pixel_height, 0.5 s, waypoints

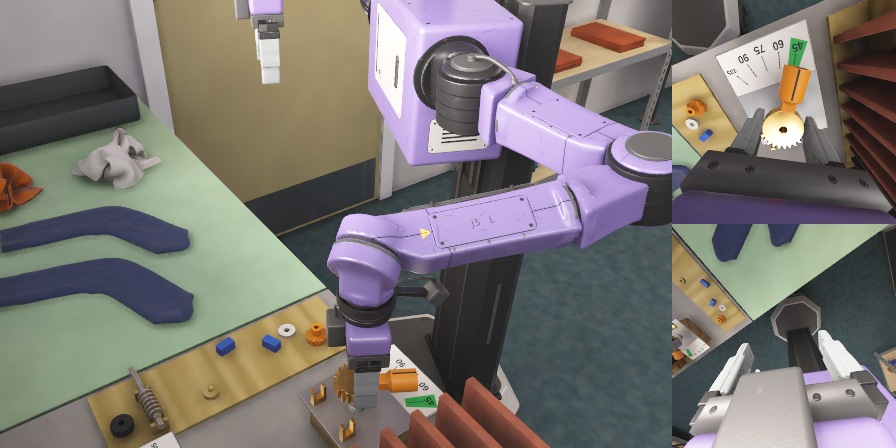R -110 385 989, 0 100 0, -18 0 98, 94. L 36 637 545, -1 100 0, 8 0 -100, 54. Base. Camera 749, 0 58 81, 100 0 0

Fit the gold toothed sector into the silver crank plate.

R267062364 L361393082500499500490 B500500500
